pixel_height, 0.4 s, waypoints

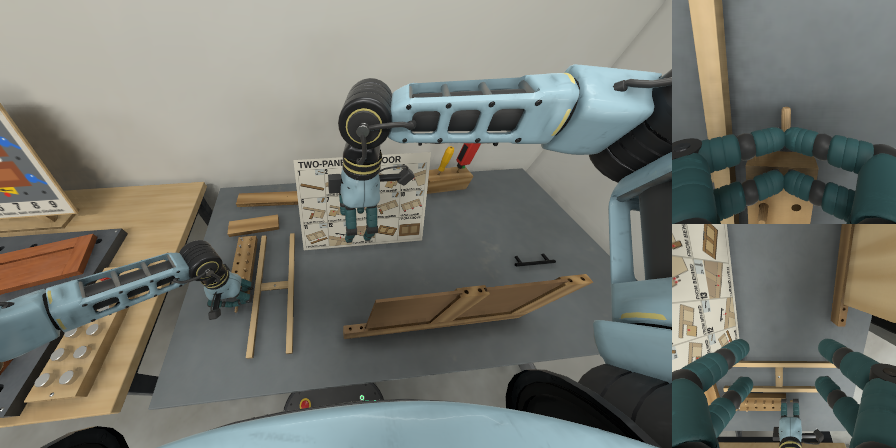R 40 359 293, 0 100 0, 12 0 -99, 56, tips 19 -36 131, 19 36 131, -19 36 131, -19 -36 131. L -289 647 235, 1 100 -3, -99 1 -14, 0, tips 19 7 109, 19 -6 108, -19 -7 108, -19 7 108. Base. Camera 664, 0 78 63, 100 0 0

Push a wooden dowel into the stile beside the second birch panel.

R354221305500500500501t500500500i500500500m500500500 L233300033500500500501t500499499i500501499m500501500r500499500 B500500500
